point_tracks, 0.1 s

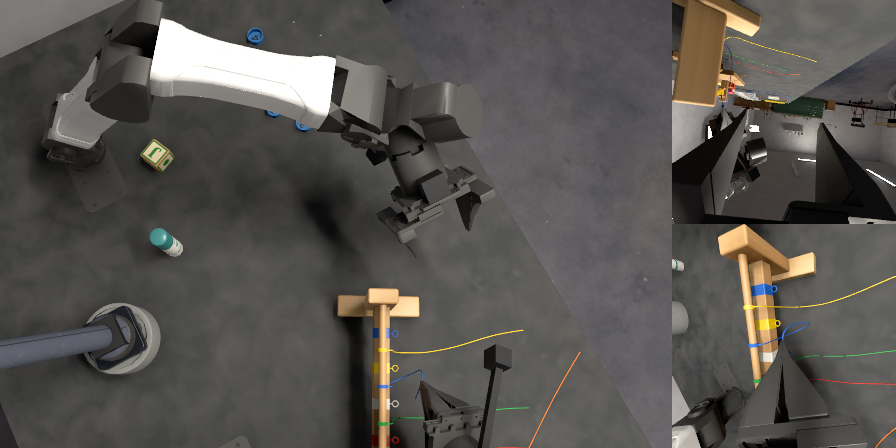R 112 207 826, -36 -20 91, 93 0 37, 0. L 135 16 862, 41 84 35, 89 -45 4, 75. Camera 985, 0 -21 -98
0: (477.5, 435.0, 0.717)
1: (417.2, 388.6, 0.822)
2: (431.3, 387.1, 0.830)
10: (404.4, 154.6, 0.820)
11: (470.3, 219.0, 0.864)
12: (406.1, 251.6, 0.860)

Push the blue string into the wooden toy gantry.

0: (473.8, 437.8, 0.715)
1: (413.9, 388.4, 0.820)
2: (427.8, 387.7, 0.828)
10: (422.9, 167.4, 0.819)
11: (487.4, 237.8, 0.853)
12: (418.8, 264.6, 0.857)
